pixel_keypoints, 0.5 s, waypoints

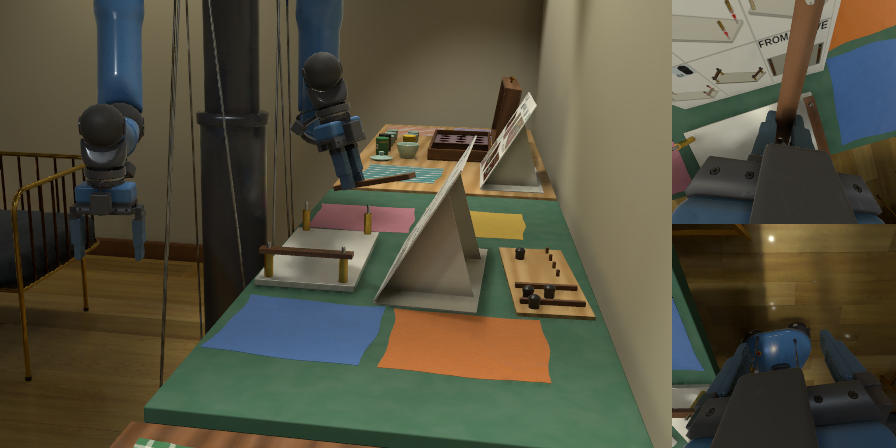R -399 49 1435, -2 97 26, -100 -2 -1, 94. L 33 -84 1613, 27 96 11, -62 26 -74, 23. Base. Camera 1338, 2 -97 -26

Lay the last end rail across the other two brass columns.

R271441500 L439394535441480552445477543 B499500500
